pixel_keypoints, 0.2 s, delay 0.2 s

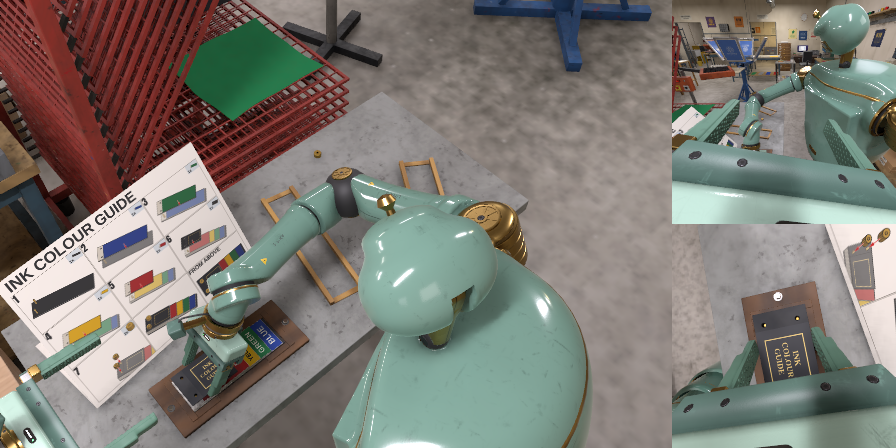R -242 270 1231, -36 78 52, -67 -60 43, 69. L -259 188 810, 74 -49 46, 64 73 -25, 110. Base. Camera 1201, 0 -60 -80

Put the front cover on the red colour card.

R383655505378747507353701503 L188832500 B500500500
